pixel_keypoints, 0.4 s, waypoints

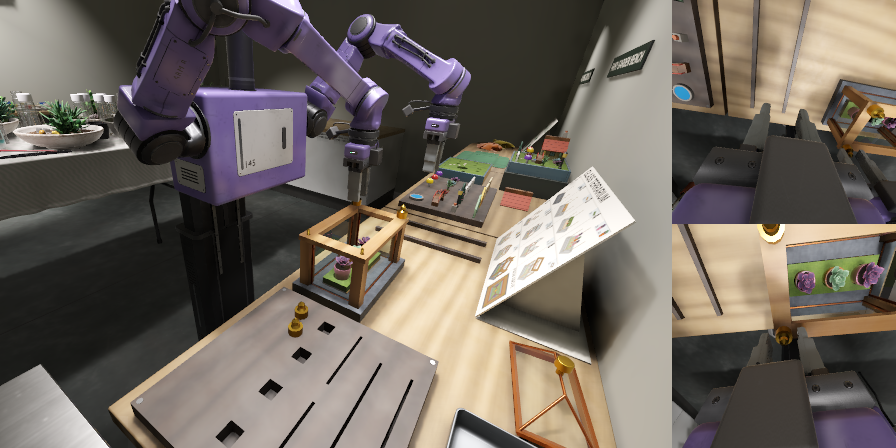R 53 -76 736, -6 90 43, -45 36 -82, 38. L 258 -157 809, -7 90 43, -53 33 -78, 38. Base. Camera 392, 7 -90 -43

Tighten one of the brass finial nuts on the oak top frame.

R514361352508442367512454361 L603343500 B500500499
